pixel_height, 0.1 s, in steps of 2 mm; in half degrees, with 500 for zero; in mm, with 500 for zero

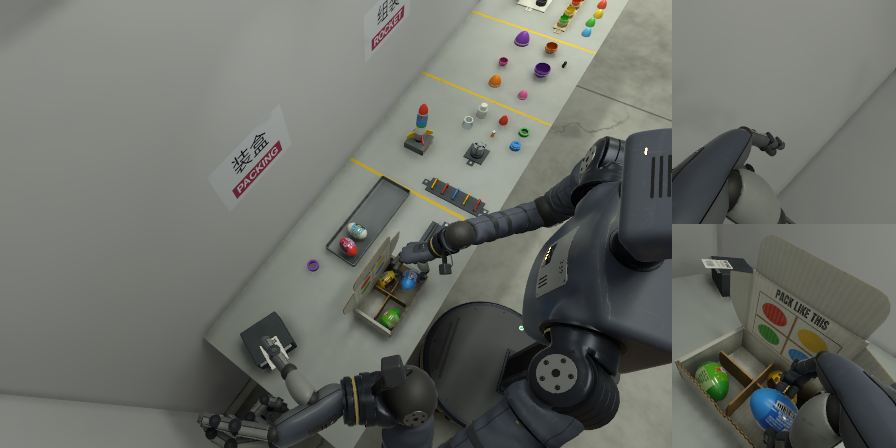R 114 1129 397, -7 95 -31, -95 3 30, 39, tips 15 19 124, 24 74 125, 7 74 125, -10 42 56, -22 42 51. L -174 545 56, -86 2 51, 50 22 83, 96, tips 15 12 123, 23 -106 124, 6 -106 125, -10 -40 66, -22 -39 60. Camera 2030, -8 89 46, 100 9 0

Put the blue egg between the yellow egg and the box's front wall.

R408278439499503504485t501509498i500496499m500495499r500500500l500500500 L239380743500500500500t500500500i499500500m500500500r500500500l500500500
